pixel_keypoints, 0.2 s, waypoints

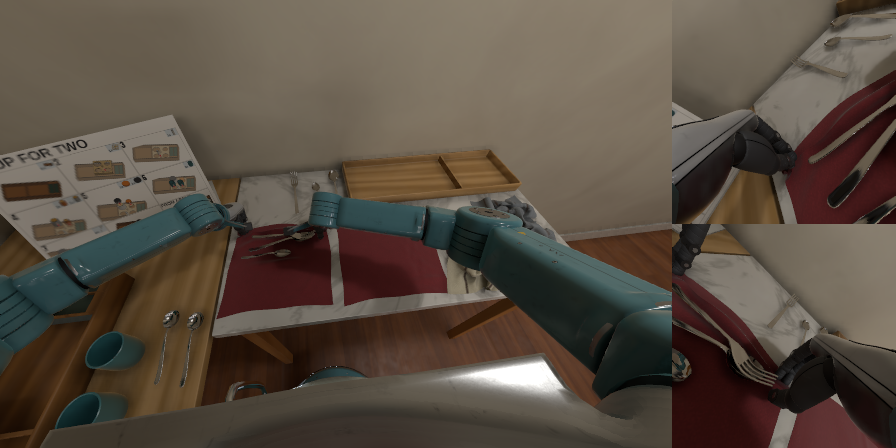R -47 22 672, 0 65 76, -13 -76 64, 17, tips 15 31 124, 21 62 125, 4 63 125. L -278 21 674, 0 62 78, 13 78 -62, 0, tips 14 -46 124, 22 -50 125, 5 -48 125. Base. Camera 1401, 0 -61 -79

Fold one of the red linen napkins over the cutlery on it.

R481467504484516508483504499t500504500i500497500m500496500 L393468503407514502408506502t504475488i498517491m500508496 B500500500
